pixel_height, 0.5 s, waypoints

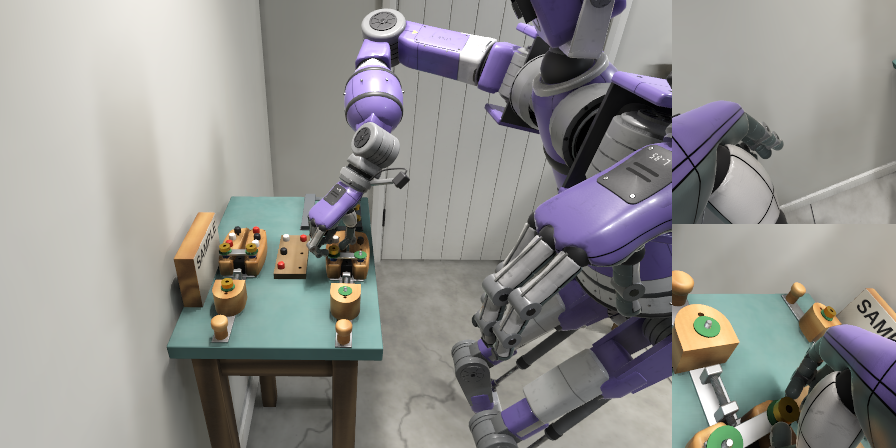R -4 520 740, 0 100 2, -83 1 -55, 13, tips 17 27 107, 17 67 107, 6 44 74, -10 40 66. L 172 241 266, 0 100 0, 99 0 17, 96, tips 15 12 123, 21 -106 124, 4 -106 125, -13 -107 122. Base. Camera 573, 0 52 85, 100 0 0

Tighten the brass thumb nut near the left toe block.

R331252054498445500499t500500500i500500500m500500500r500500500 L559311332500500500500 B500500500
